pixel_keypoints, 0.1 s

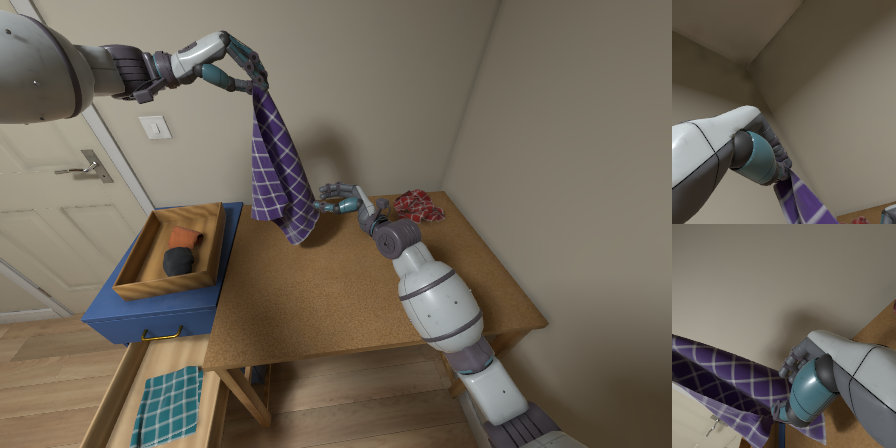R -39 -74 726, -96 -8 26, 25 -64 73, 42, tips 21 27 153, 30 89 155, 6 90 155. L -172 -316 573, 75 23 62, -54 76 36, 0, tips 15 -48 154, 26 -59 153, 6 -63 156. Base. Head -7 41. Camera 1507, 0 -75 -66

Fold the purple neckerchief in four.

R521467484475472485484452493t500500500i500500500m500499500 L368239500t509469488i502514493m501511494 B500500500
